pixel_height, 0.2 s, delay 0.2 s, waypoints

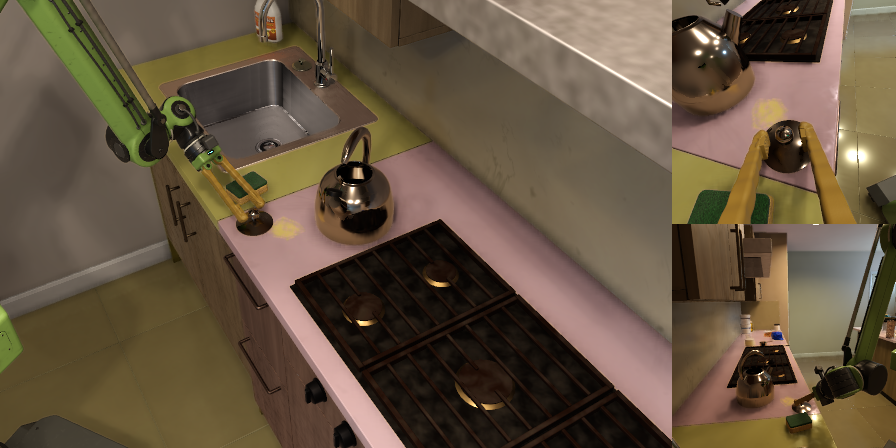R -206 1030 1191, 62 64 -45, -59 0 -81, 40. Camera 1069, -1 67 74, 100 1 0

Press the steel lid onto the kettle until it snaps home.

R253214025500500500460
